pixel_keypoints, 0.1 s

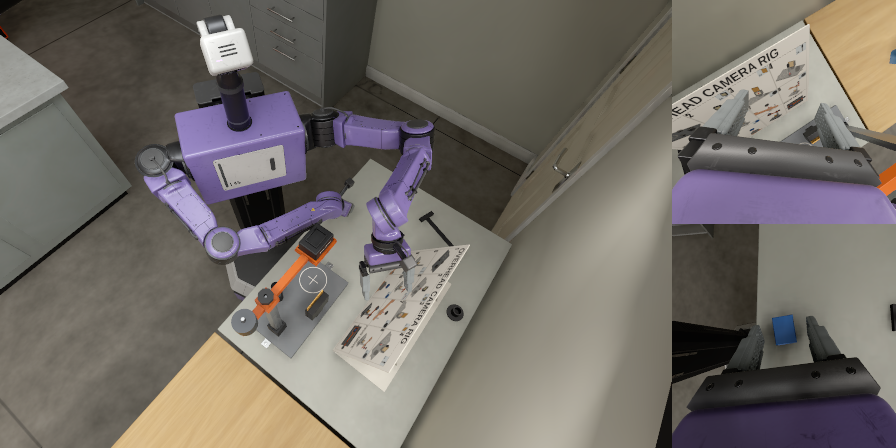R 25 -72 1322, 22 -7 97, 89 42 -17, 60. L 121 154 862, 7 86 50, -98 16 -14, 94. Base. Camera 1166, 5 -47 -88

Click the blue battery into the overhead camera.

R499470512497462511517476511 L550533500 B500500500
